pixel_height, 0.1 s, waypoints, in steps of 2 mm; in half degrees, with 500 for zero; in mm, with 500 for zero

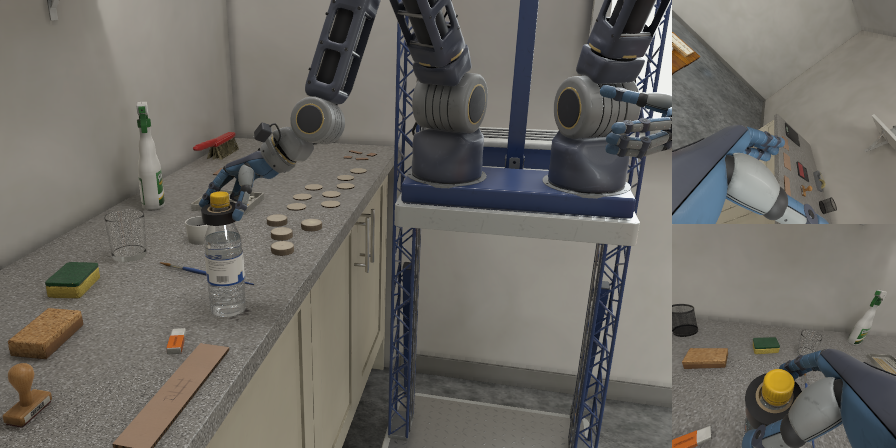R -192 354 1013, -42 80 -43, -71 0 70, 71, tips 13 -1 105, 20 82 106, 6 83 105, -8 35 47. L 353 159 820, -98 -13 15, 18 -34 92, 81, tips 13 10 103, 18 -89 104, 3 -89 105, -11 -90 102. Camera 1455, 0 35 94, 100 1 0

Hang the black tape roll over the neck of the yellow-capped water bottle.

R222207551500500500507t500495500i500503499m500502500r500499505 L612110648
